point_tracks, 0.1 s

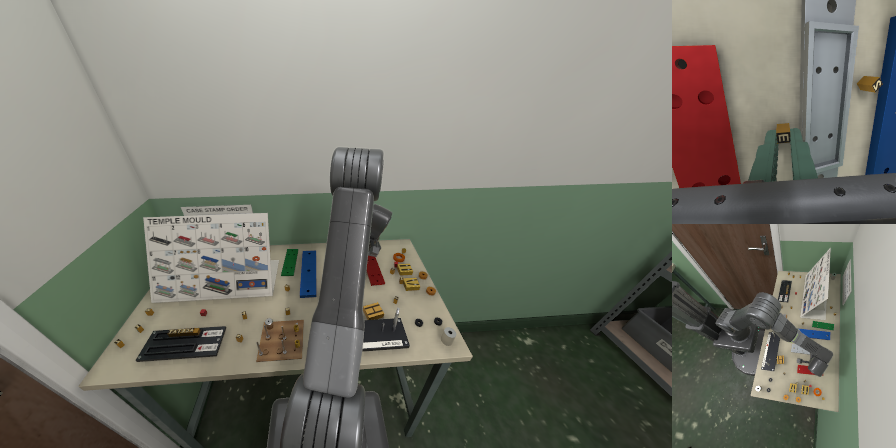R 72 159 931, -35 81 48, -92 -22 -31, 12. Base. Camera 678, 0 -83 -56
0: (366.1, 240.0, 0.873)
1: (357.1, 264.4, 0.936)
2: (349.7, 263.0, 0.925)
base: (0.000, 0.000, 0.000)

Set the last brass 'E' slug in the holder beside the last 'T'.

0: (366.0, 240.1, 0.874)
1: (355.6, 264.2, 0.935)
2: (351.0, 263.3, 0.928)
